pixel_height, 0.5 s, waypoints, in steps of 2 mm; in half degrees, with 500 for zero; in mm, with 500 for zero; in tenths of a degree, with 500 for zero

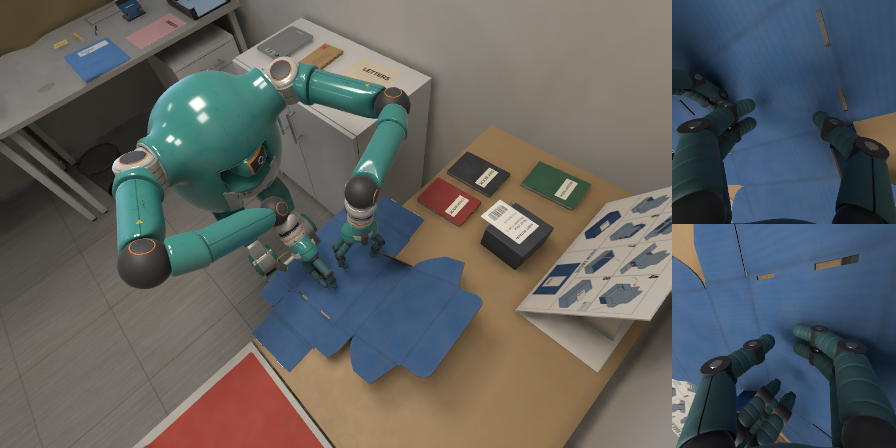R -138 850 381, 45 76 -47, -52 65 55, 20, tips 0 -19 145, 12 18 146, -12 18 147. L -58 834 438, -12 98 -15, 94 16 29, 64, tips 0 41 145, 12 -39 146, -12 -39 146. Base. Camera 1678, -12 83 54, 99 14 0

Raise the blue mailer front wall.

R319271417505498505515t500496500i500514502m500511501 L357264406518461490503t500502500i500498500m500498500 B500500500
